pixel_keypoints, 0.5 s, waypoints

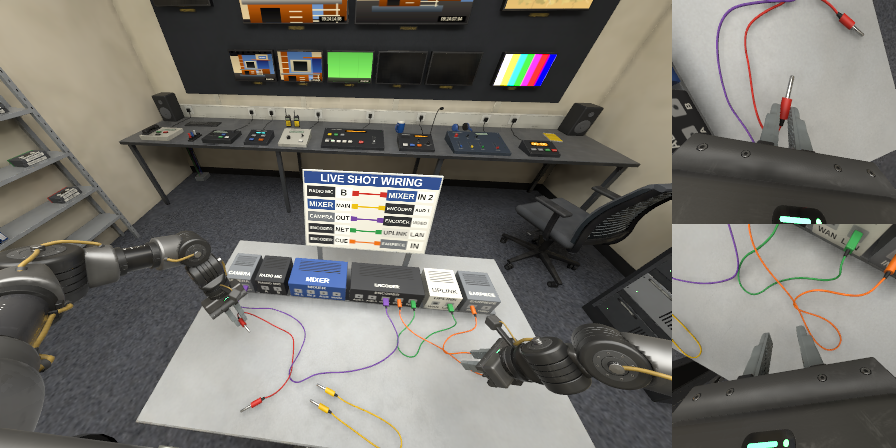R 362 362 597, -23 48 85, 82 -38 43, 35. L -306 304 714, 28 85 44, -67 50 -55, 13. Base. Camera 799, 0 -74 -67

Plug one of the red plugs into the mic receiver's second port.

R673703501 L385612465410642503412633498 B500500500
